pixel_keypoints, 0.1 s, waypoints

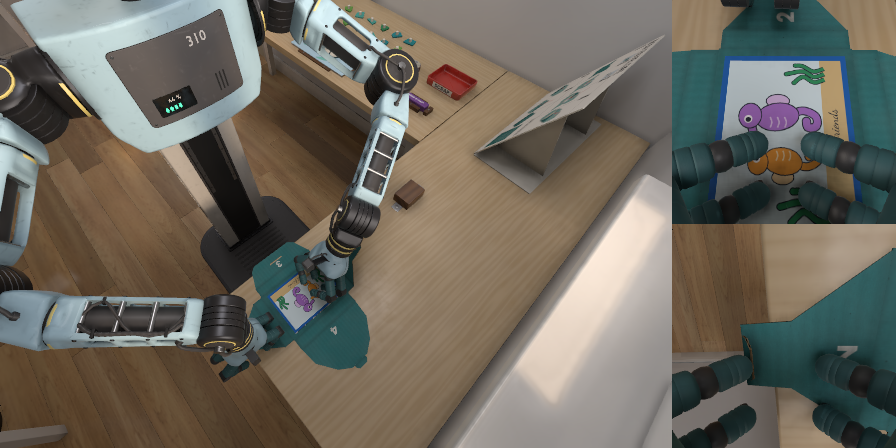R -177 269 645, -2 54 84, 75 -54 37, 36, tips 19 -26 110, 19 26 110, -19 26 111, -19 -26 110. L -57 149 696, -45 74 50, -66 -66 37, 18, tips 19 17 109, 19 -17 109, -19 -16 109, -19 17 109. Base. Camera 694, 0 -49 -87

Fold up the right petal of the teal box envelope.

R392683481405702502425677487t500500500i500500499m500500500r500500500 L498542507469587505480605506t500500500i500500500m500499502r500501502 B500500500
